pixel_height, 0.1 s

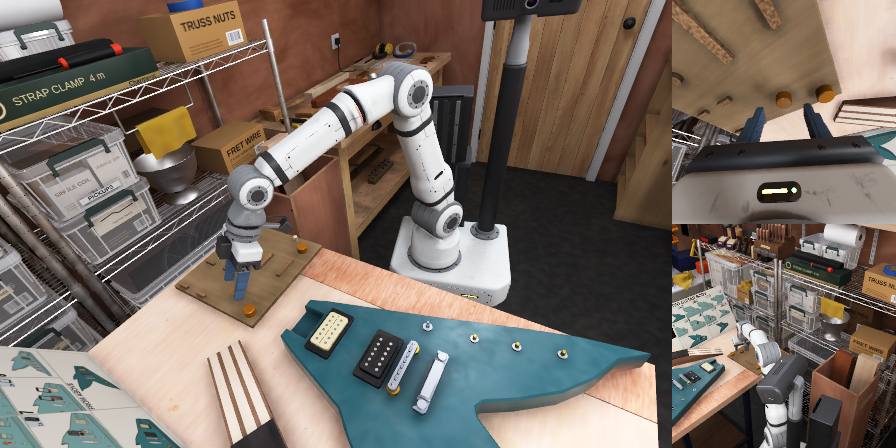R -284 514 487, -38 90 -22, 52 0 -85, 55. Base. Camera 561, -8 61 79, 99 13 0

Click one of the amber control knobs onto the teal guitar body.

R235288034500500500484
